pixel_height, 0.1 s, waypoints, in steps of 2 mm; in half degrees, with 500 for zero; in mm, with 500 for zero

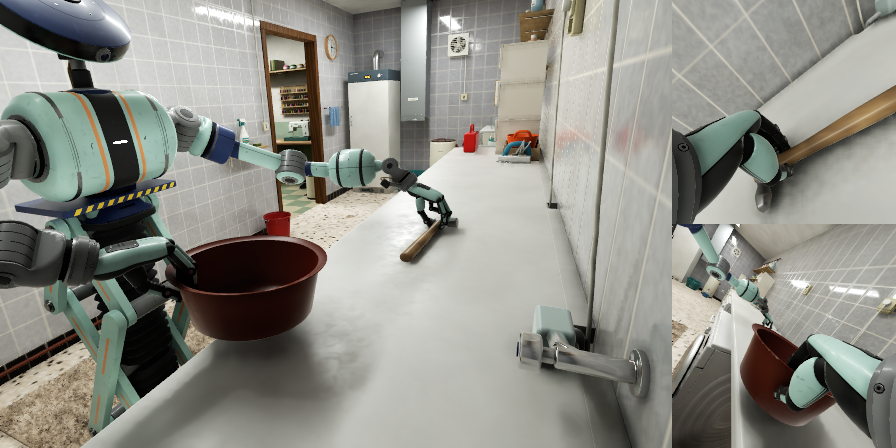R -258 269 539, 39 88 29, 70 -48 53, 0, tips 16 36 123, 21 51 125, 4 49 122, -12 49 121. L 277 366 1086, 17 98 -6, -88 18 44, 17, tips 13 -36 124, 23 -68 125, 8 -69 125, -10 -43 55. Camera 1305, -2 30 95, 100 5 0

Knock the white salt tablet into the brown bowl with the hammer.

R196297519500512500500t499538479i498475485m501488491r501492496 L433225468500499498497t501500500i499499500m499500500r500500500
